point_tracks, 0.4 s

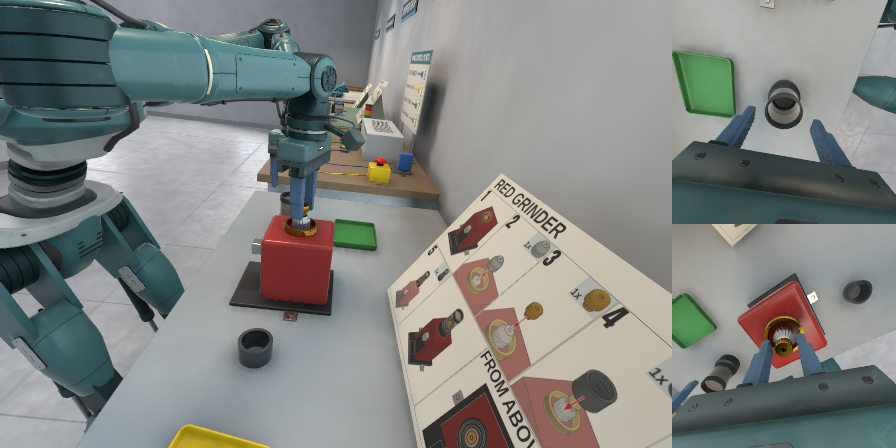R -58 -29 592, -10 89 44, -33 38 -86, 34. L -104 -96 827, -10 90 43, -99 -14 8, 77. Base. Camera 408, 11 -90 -43
0: (306.0, 136.1, 0.540)
1: (307.9, 200.9, 0.616)
2: (294.8, 211.6, 0.569)
10: (294.0, 132.6, 0.776)
11: (272.1, 180.3, 0.831)
12: (311.4, 185.7, 0.824)
base: (0.000, 0.000, 0.000)

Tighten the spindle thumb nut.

0: (306.0, 136.0, 0.540)
1: (302.9, 203.8, 0.601)
2: (300.4, 208.3, 0.583)
10: (293.9, 132.6, 0.776)
11: (272.1, 180.3, 0.831)
12: (311.4, 185.7, 0.824)
